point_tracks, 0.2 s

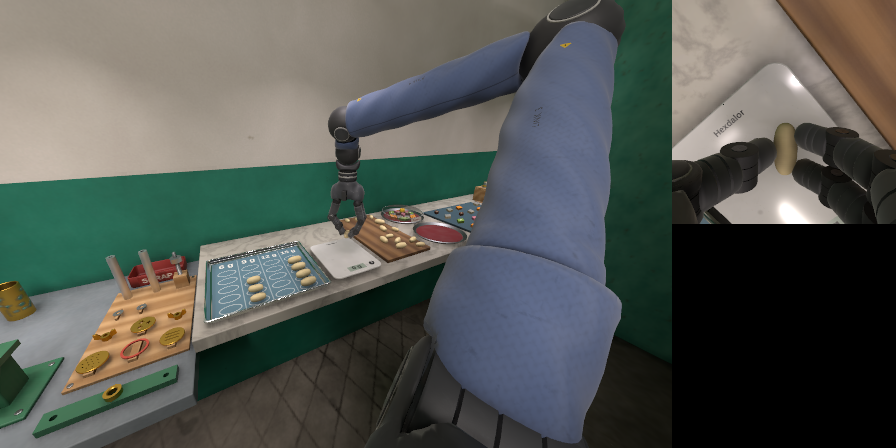R 38 21 791, 1 92 40, 96 11 -26, 12, tips 0 -17 177, 15 17 178, -15 18 178. Base. Head -56 22. Camera 407, 0 -92 -38
0: (346.4, 196.2, 0.744)
1: (341.4, 228.4, 0.796)
2: (350.3, 229.5, 0.787)
3: (0.000, -0.017, 0.177)
4: (0.015, 0.017, 0.178)
5: (-0.015, 0.018, 0.178)
base: (0.000, 0.000, 0.000)
head: (-0.980, 0.388)

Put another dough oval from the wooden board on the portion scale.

0: (343.7, 204.0, 0.712)
1: (340.7, 237.3, 0.762)
2: (346.2, 238.3, 0.755)
3: (0.000, -0.013, 0.175)
4: (0.015, 0.014, 0.177)
5: (-0.015, 0.014, 0.177)
